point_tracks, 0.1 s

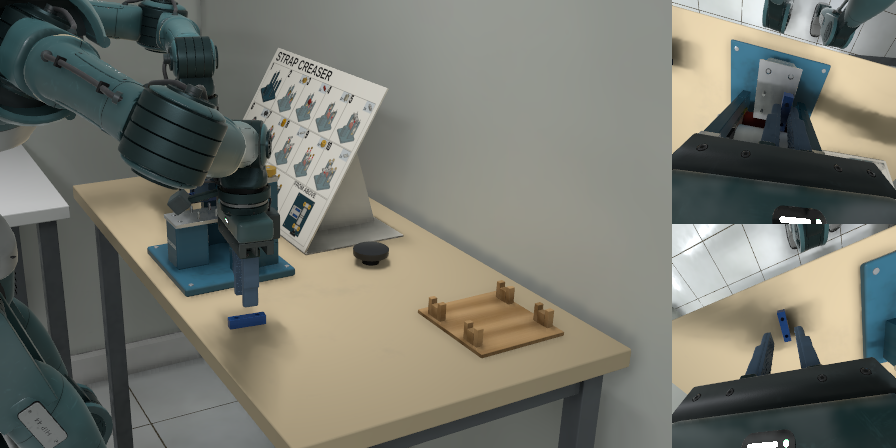R -123 92 1237, -2 94 35, -36 -33 87, 30. L -213 -50 1411, -1 93 36, -47 -32 82, 11. Base. Camera 576, 1 -94 -35
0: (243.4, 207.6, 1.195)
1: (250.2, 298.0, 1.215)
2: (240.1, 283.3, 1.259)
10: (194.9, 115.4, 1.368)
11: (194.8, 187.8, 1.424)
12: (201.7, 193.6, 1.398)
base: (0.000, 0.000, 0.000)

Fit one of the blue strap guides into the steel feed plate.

10: (196.7, 118.2, 1.371)
11: (195.6, 190.8, 1.424)
12: (201.7, 195.9, 1.402)
